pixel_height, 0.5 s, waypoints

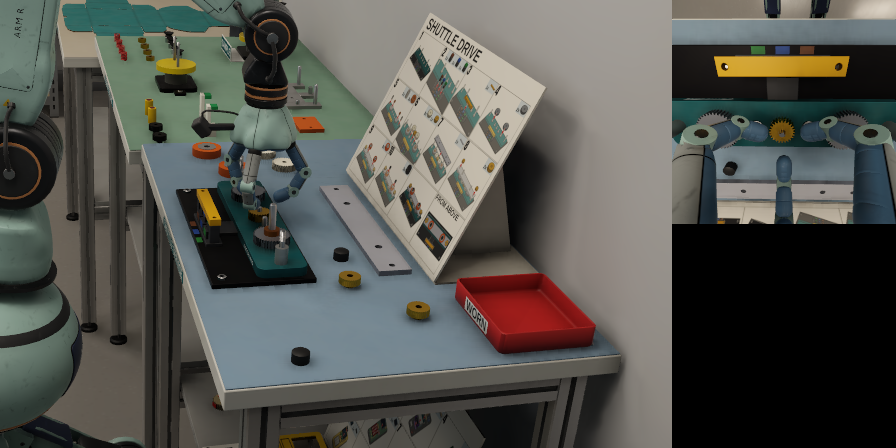R -65 588 1394, -1 100 -1, 24 1 97, 40, tips 0 -28 132, 24 14 132, -24 14 133. Base. Camera 639, 3 40 91, 100 -8 0

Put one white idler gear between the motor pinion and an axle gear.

R262145106500500500499t500500500i500500501m500500500 B500500500
